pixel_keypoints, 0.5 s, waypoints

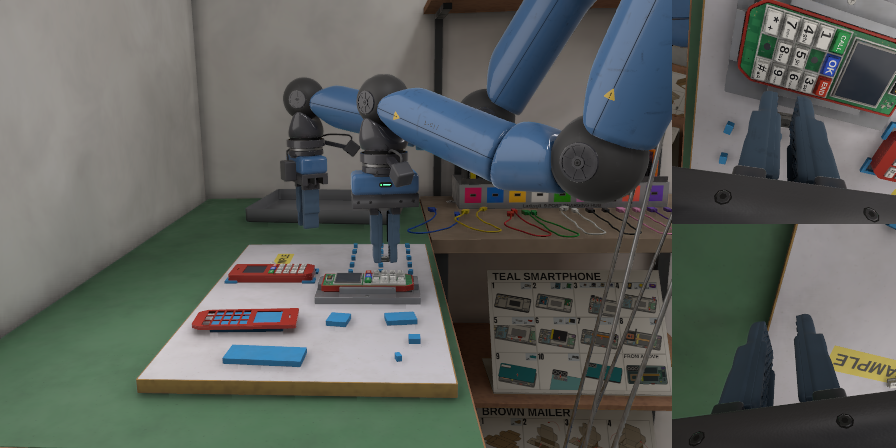R -52 -7 1173, 2 97 22, 37 20 -91, 20. L 73 43 936, 3 97 22, -100 3 -1, 12. Base. Camera 322, -3 -97 -22

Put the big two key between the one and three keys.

R459402466 L540427484534545494548549474 B500500500
